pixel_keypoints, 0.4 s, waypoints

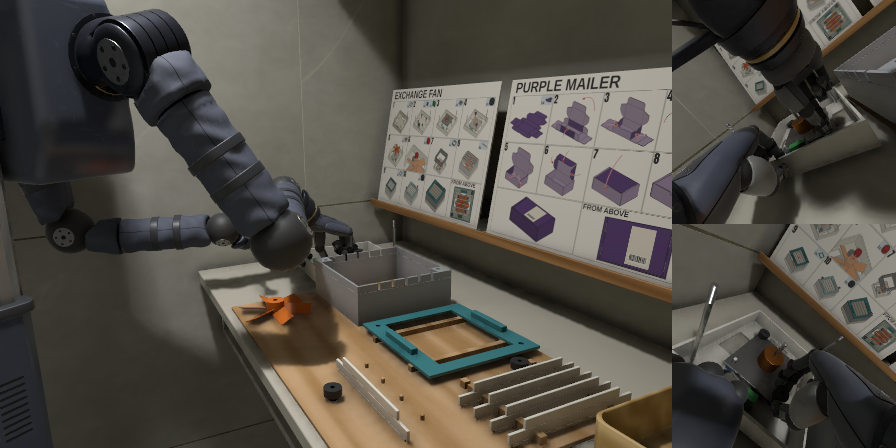R 1 90 1201, 14 95 29, 87 -26 43, 17, tips 15 31 124, 24 63 125, 6 64 125, -10 40 64, -21 40 57. L -80 98 1250, 44 77 46, -68 62 -39, 0, tips 13 -52 119, 16 -62 124, 7 -45 63, -10 -43 56, -22 -42 51. Base. Camera 1189, -3 -98 -22

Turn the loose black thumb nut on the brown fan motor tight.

R491481511494557511506555492t500499500i499501500m500501500r500500500l500500499 L441507503462568503468560503t512473481i515554458r500500500l500500500 B500500500
